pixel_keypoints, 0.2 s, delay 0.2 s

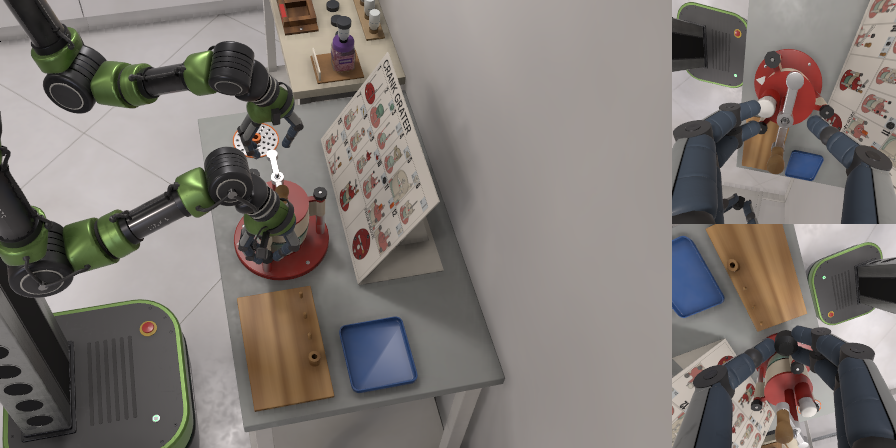R -126 55 1569, -9 56 82, -99 -9 -5, 14, tips 0 -16 145, 12 16 146, -12 14 146. L -130 -157 1676, -6 58 81, 94 -23 24, 47, tips 0 32 146, 12 -31 147, -12 -31 147. Base. Camera 1570, 2 -58 -82

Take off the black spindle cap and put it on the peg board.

R431571526436621524426619524t500504499i500495498m500499500 L442350503456409501426414505t500496500i500504499m500504499 B500500500
